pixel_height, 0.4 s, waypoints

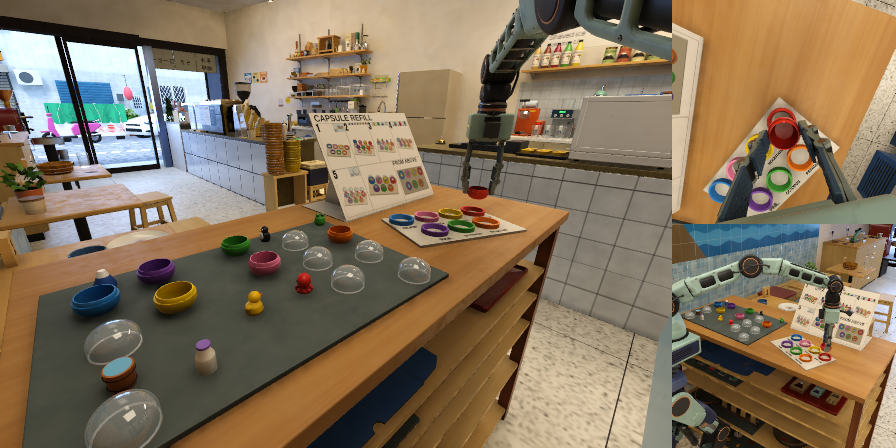R 384 186 801, 1 100 1, 96 -1 -27, 51. Base. Camera 272, 0 35 94, 100 -1 0

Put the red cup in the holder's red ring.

R474198048500500500498 B500500500
